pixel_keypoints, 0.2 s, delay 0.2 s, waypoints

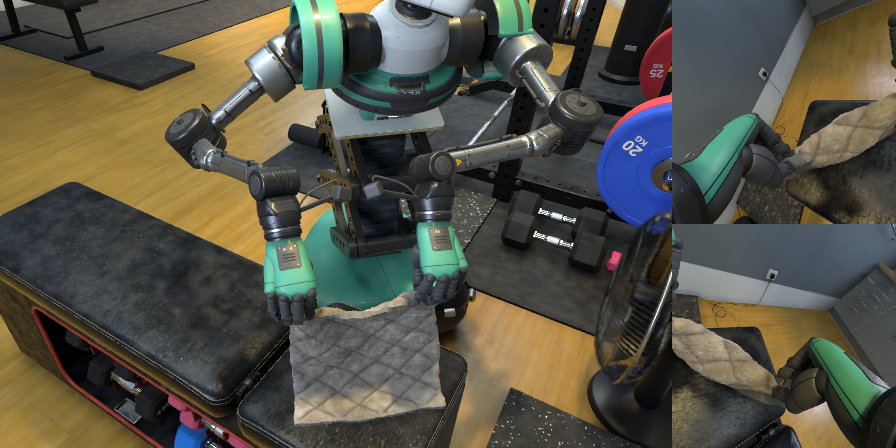R -49 150 829, 5 79 61, 20 59 -78, 0, tips 15 29 124, 21 44 124, 4 44 124, -12 47 122, -28 49 109. L 145 127 861, -9 80 60, -20 -60 77, 0, tips 15 -30 124, 21 -45 124, 5 -43 124, -13 -47 122, -28 -49 109. Camera 1268, 1 -80 -59

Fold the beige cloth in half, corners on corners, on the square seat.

R459547578465619569466628575t505544477i497480488m502492495l500500500 L584525574570595569574606570t506457478i497521487m501508495r500499500l500500500
